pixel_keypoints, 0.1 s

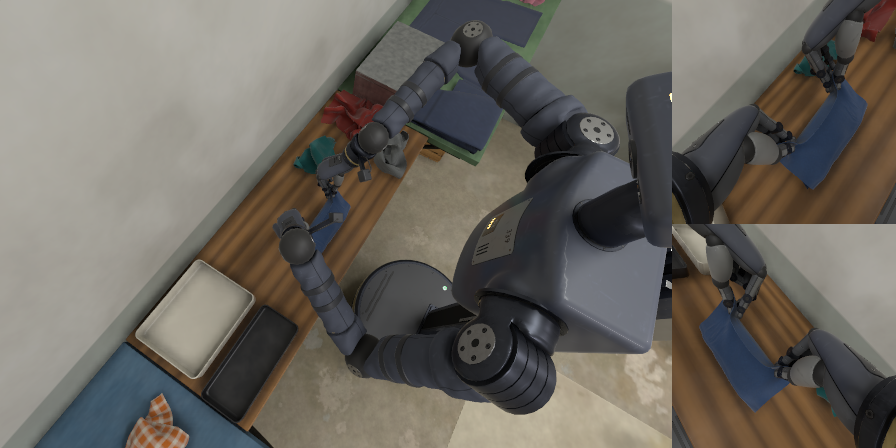R -16 -90 879, 0 56 83, -100 -5 3, 0, tips 16 43 126, 21 53 126, 3 46 124, -12 47 121, -28 49 110. L -90 21 829, 15 33 93, 51 78 -36, 0, tips 19 -43 125, 26 -52 126, 6 -42 123, -10 -43 56, -22 -41 51. Base. Camera 876, 7 -38 -92

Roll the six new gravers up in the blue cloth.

R488408514495453511488453512t499513496i499489496m500498499r500500500l500500500 L450484516466513511463504512t497489496i495509497m500499501r500500500l500500500 B500500500
